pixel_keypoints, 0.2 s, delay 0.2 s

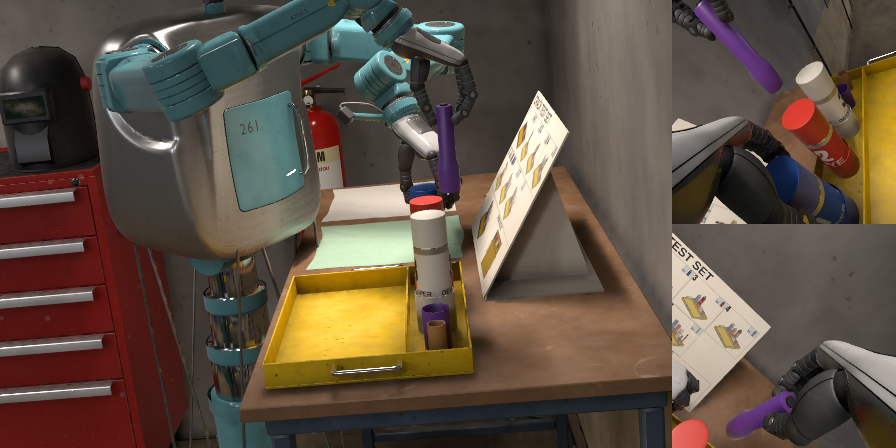R 161 -161 1532, 12 96 27, 99 -10 -10, 17, tips 15 29 124, 21 62 125, 4 62 125. L 149 -41 1696, 9 96 25, -65 -13 75, 63, tips 15 -5 124, 21 -83 126, 4 -83 126. Base. Camera 595, -12 -96 -27

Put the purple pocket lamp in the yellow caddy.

R599216500599338499614335500t501516495i499489496m500493497 L584350500571453501609462499t501500500i500496500m500496500
